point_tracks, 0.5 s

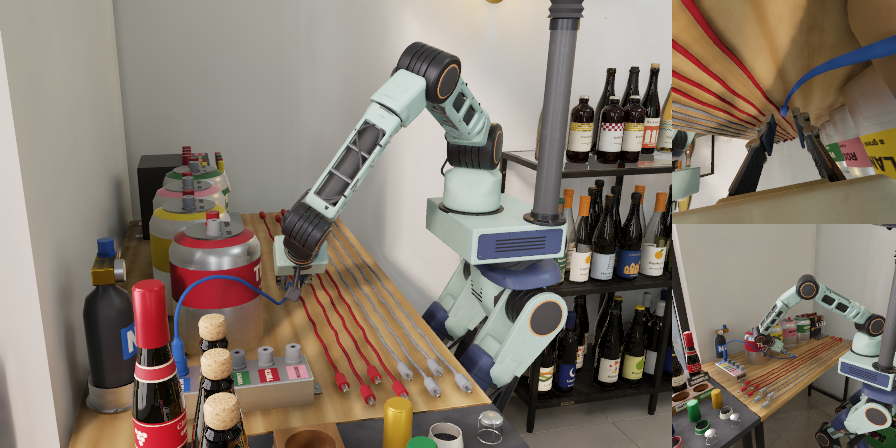R -88 116 1320, -15 39 91, -98 5 -18, 31. Base. Camera 551, 0 -96 -29
0: (297.6, 259.5, 1.211)
1: (304.4, 278.6, 1.325)
2: (280.0, 280.1, 1.316)
base: (0.000, 0.000, 0.000)

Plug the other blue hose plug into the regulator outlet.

0: (293.3, 261.4, 1.262)
1: (299.6, 279.4, 1.376)
2: (274.7, 281.3, 1.365)
